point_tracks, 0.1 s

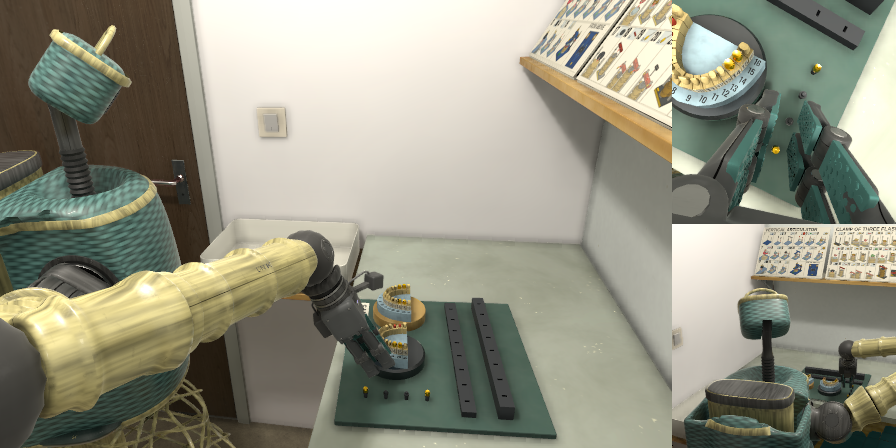R 69 230 841, 50 77 40, 10 40 -91, 19. Base. Camera 646, -4 -91 -40
0: (340.4, 307.6, 0.794)
1: (372.8, 349.0, 0.859)
2: (376.8, 363.8, 0.824)
base: (0.000, 0.000, 0.000)

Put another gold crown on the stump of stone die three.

0: (337.8, 326.1, 0.798)
1: (369.0, 364.5, 0.867)
2: (374.3, 379.6, 0.832)
